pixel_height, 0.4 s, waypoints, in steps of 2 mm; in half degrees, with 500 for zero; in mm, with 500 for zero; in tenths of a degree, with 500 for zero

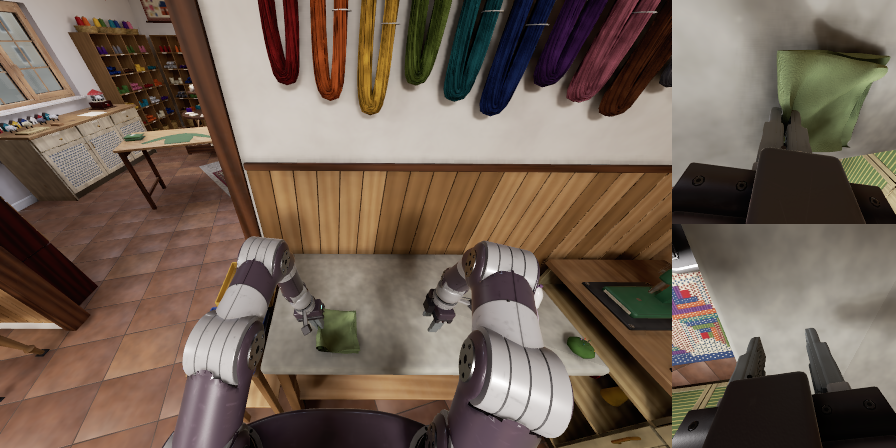R 330 747 392, -6 100 -1, 0 1 100, 46. L -57 813 415, 32 95 -1, 95 -32 -2, 7. Base. Camera 1717, 0 63 78, 100 -1 0

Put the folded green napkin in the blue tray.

R429320485 L275322462504496494498 B500500500
